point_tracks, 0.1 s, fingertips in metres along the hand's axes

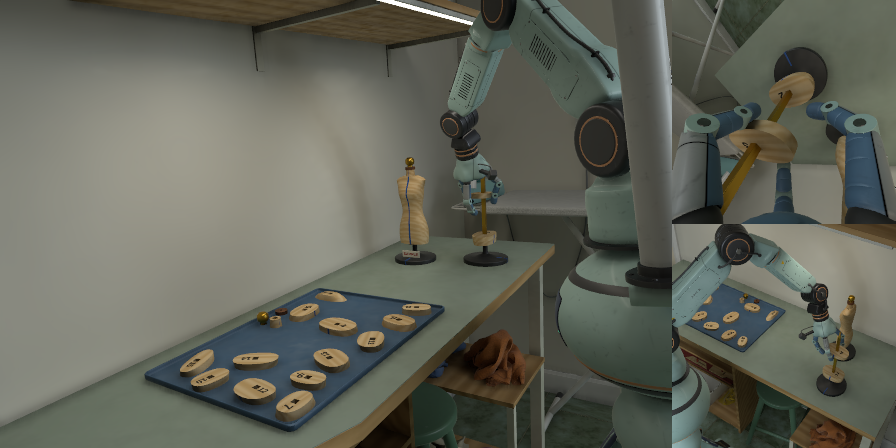R 397 -58 1439, 33 82 46, -94 25 23, 59, tips 0 -38 146, 32 18 146, -33 19 146. Base. Camera 419, -9 -98 -19
0: (468.9, 164.3, 1.384)
1: (492.5, 198.6, 1.430)
2: (463.8, 205.9, 1.448)
3 thumb: (0.000, -0.038, 0.146)
4 index: (0.032, 0.018, 0.146)
5 middle: (-0.033, 0.019, 0.146)
base: (0.000, 0.000, 0.000)

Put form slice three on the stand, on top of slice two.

0: (469.6, 180.7, 1.392)
1: (492.9, 214.3, 1.438)
2: (464.4, 221.3, 1.456)
3 thumb: (0.000, -0.038, 0.147)
4 index: (0.033, 0.018, 0.146)
